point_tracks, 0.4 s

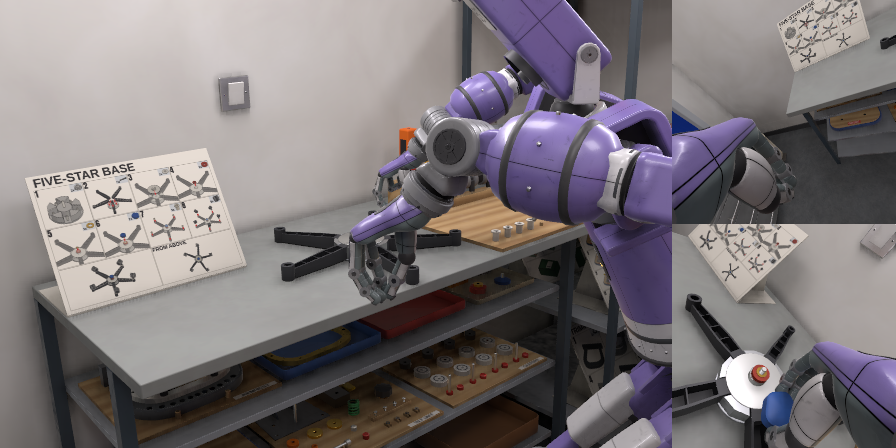R 140 -44 1736, 3 96 29, -91 -9 40, 35, tips 15 20 124, 24 71 125, 6 71 125, -10 43 56. L 65 85 949, 4 96 29, 93 7 -37, 0, tips 14 -41 123, 22 -50 125, 4 -50 125, -13 -51 122. Base. Camera 582, -4 -96 -29
0: (393.1, 155.4, 1.701)
1: (404.5, 205.6, 1.725)
2: (382.7, 203.7, 1.747)
3: (0.015, 0.020, 0.124)
4: (0.024, 0.071, 0.125)
5: (0.006, 0.071, 0.125)
6: (-0.010, 0.043, 0.056)
10: (382.6, 199.8, 0.914)
11: (391.8, 289.1, 0.945)
12: (377.3, 287.5, 0.953)
13: (0.014, -0.041, 0.123)
14: (0.022, -0.050, 0.125)
15: (0.004, -0.050, 0.125)
16: (-0.013, -0.051, 0.122)
base: (0.000, 0.000, 0.000)

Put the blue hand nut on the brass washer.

0: (393.1, 155.2, 1.700)
1: (401.5, 205.1, 1.727)
2: (385.6, 203.8, 1.743)
3: (0.017, 0.042, 0.119)
4: (0.023, 0.061, 0.123)
5: (0.006, 0.061, 0.122)
6: (-0.010, 0.042, 0.056)
10: (382.6, 200.3, 0.913)
11: (391.9, 289.7, 0.944)
12: (377.3, 288.1, 0.952)
13: (0.015, -0.044, 0.123)
14: (0.021, -0.048, 0.125)
15: (0.004, -0.049, 0.124)
base: (0.051, -0.021, 0.072)
